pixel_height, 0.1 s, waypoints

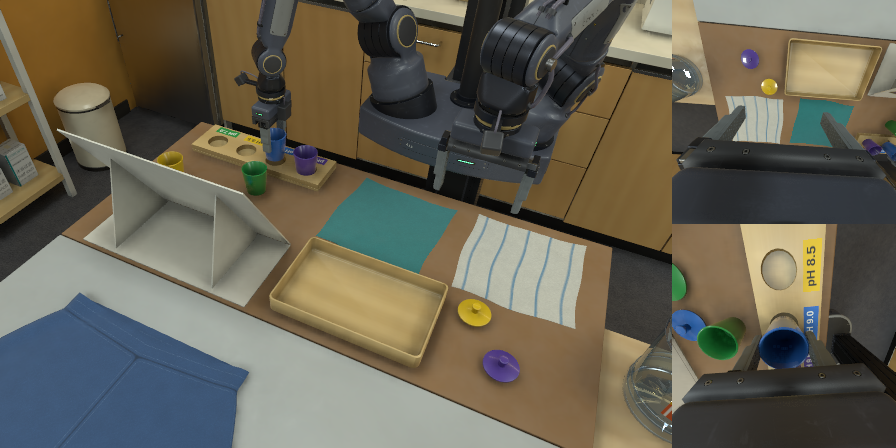R -134 737 1081, 0 100 1, 42 -1 91, 61. L 231 492 598, 0 100 0, -90 0 43, 110. Base. Camera 822, 2 69 73, 100 -3 0

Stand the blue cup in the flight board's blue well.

R274146064499499500497 L477191329 B500501500
